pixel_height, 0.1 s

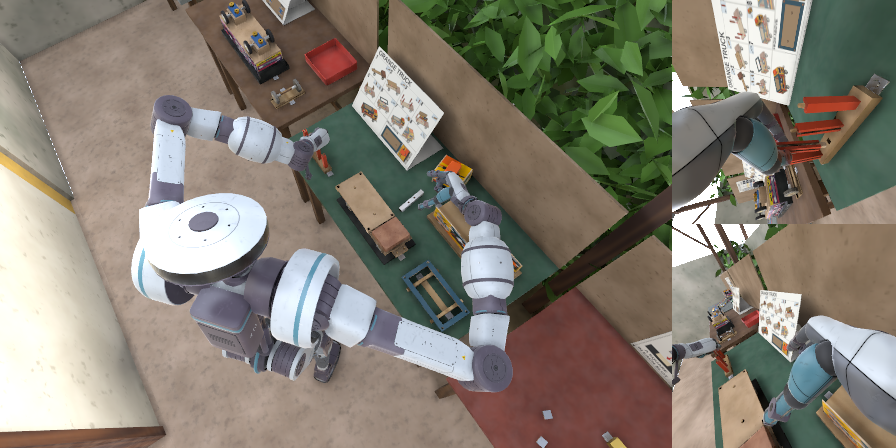R 201 1334 725, -73 64 24, 31 -1 95, 79, tips 21 -10 153, 22 125 154, 8 54 93. L -232 1452 1058, -41 63 65, -85 0 -53, 0, tips 21 -44 152, 24 -74 154, 9 -55 79. Base. Camera 1574, -8 91 41, 100 9 0

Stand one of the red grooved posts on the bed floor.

R426189240500500500501i500500500m500500500 L310135131500500500499t502485495i503514496m500500500 B500500500
